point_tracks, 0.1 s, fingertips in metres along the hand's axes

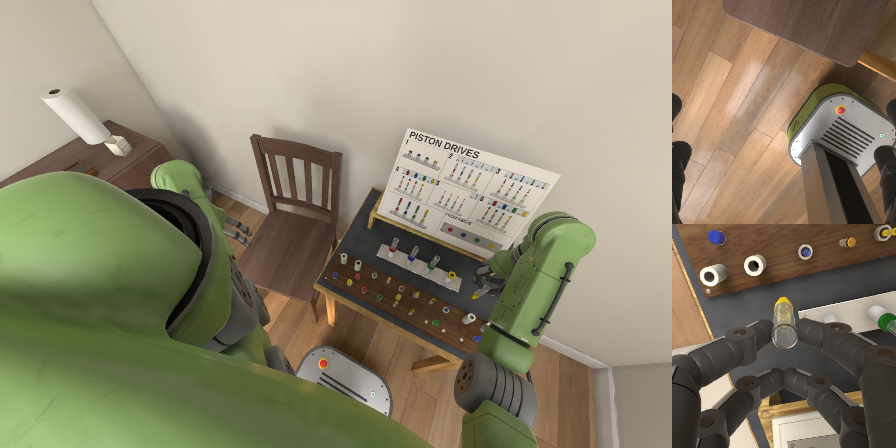R 416 162 668, 0 55 83, -77 -53 35, 10, tips 19 -12 146, 18 14 147, -18 5 146, -18 -6 145. L -338 45 734, 0 55 84, 100 -4 2, 126, tips 18 74 147, 18 -74 147, -18 -74 147, -18 74 147. Base. Camera 822, 0 -55 -83
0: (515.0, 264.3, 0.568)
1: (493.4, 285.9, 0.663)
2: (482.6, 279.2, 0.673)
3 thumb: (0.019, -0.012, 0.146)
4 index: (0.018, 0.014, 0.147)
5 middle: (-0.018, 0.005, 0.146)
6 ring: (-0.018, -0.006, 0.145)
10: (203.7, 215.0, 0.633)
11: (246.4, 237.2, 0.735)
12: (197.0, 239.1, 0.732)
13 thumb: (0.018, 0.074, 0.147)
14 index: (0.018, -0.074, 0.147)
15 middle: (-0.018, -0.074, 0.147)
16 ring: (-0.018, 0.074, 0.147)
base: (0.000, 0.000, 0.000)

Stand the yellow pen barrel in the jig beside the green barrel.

0: (502.4, 245.9, 0.599)
1: (481.6, 268.0, 0.696)
2: (474.8, 263.9, 0.703)
3 thumb: (0.019, -0.001, 0.141)
4 index: (0.018, -0.004, 0.139)
5 middle: (-0.018, -0.009, 0.138)
6 ring: (-0.018, 0.008, 0.138)
10: (204.0, 214.7, 0.634)
11: (246.6, 236.9, 0.736)
12: (197.3, 238.8, 0.733)
